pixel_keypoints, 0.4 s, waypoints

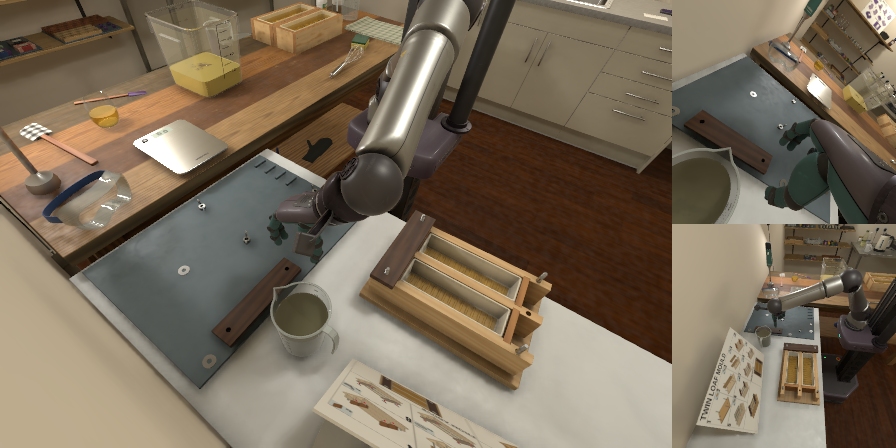R -70 41 585, -6 65 76, -82 -46 33, 61, tips 15 9 124, 24 85 125, 6 85 125, -10 40 66, -21 39 60. Base. Camera 625, 5 -65 -76

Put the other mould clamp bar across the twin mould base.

R417517574442592563410560560t500500500i500499500m500500500r500500500l500500500 B499500500
